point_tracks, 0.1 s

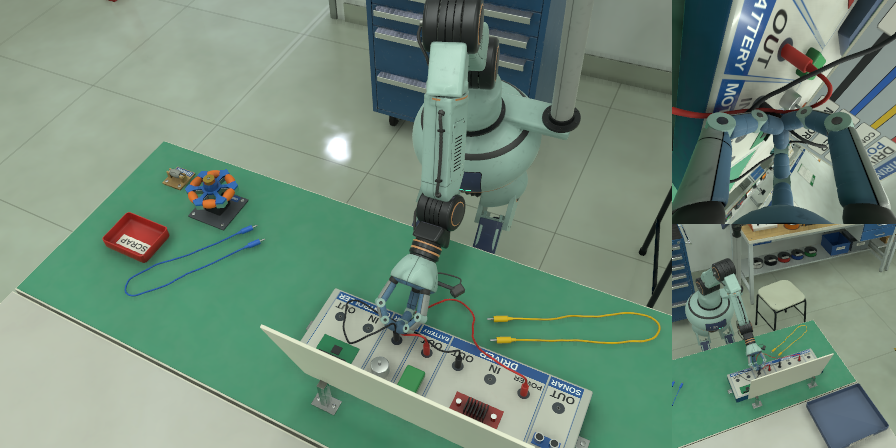R 115 205 1281, -36 93 -6, -34 -19 -92, 0, tips 0 -9 130, 8 0 135, -8 0 135. Base. Camera 1191, -9 -65 -75
0: (416.5, 271.1, 1.288)
1: (396.1, 329.6, 1.290)
2: (393.3, 329.2, 1.272)
3: (0.000, -0.009, 0.130)
4: (0.008, 0.000, 0.135)
5: (-0.008, 0.000, 0.135)
base: (0.000, 0.000, 0.000)

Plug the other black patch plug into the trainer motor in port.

0: (416.4, 272.1, 1.290)
1: (397.5, 330.6, 1.303)
2: (391.8, 329.8, 1.264)
3: (0.000, 0.005, 0.118)
4: (-0.022, -0.013, 0.104)
5: (0.022, -0.013, 0.104)
